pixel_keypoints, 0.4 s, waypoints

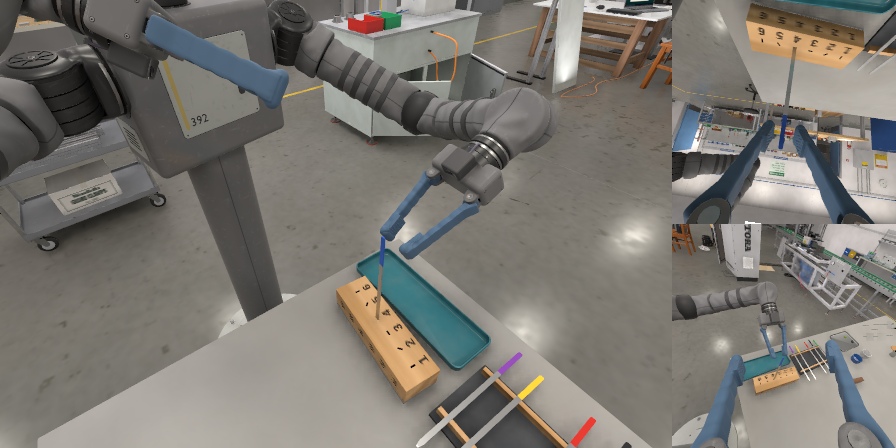R -71 -148 365, 89 35 31, 19 34 -92, 124. L 98 23 504, -71 71 5, 51 56 -66, 30. Camera 1395, -4 -75 -67

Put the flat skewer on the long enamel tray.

R322215500 L605458501558555505541528499
